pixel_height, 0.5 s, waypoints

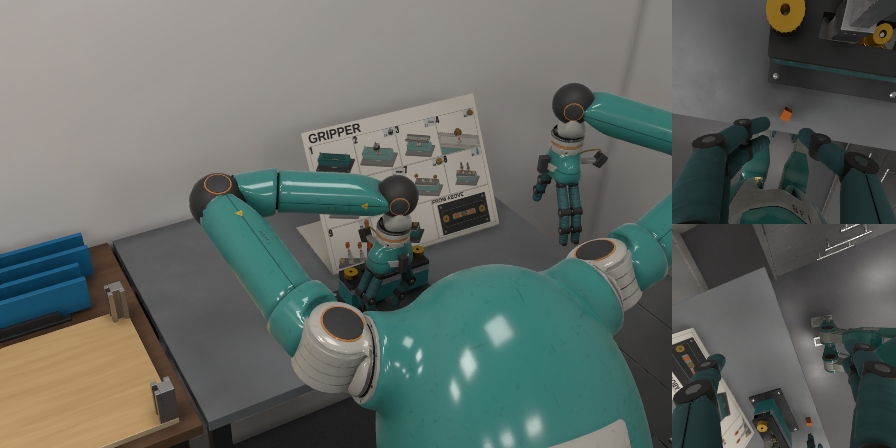R 415 872 1276, 0 100 -1, 20 -1 -98, 126, tips 0 -75 146, 12 74 147, -12 74 147. L 90 978 1137, -6 100 -3, 83 7 56, 30, tips 0 24 145, 12 -23 146, -12 -23 147. Base. Camera 1060, 0 57 82, 100 0 0

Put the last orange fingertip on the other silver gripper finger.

R552214188i500500500 L382329019499496500501t500500500i500500500m500499500 B500500500
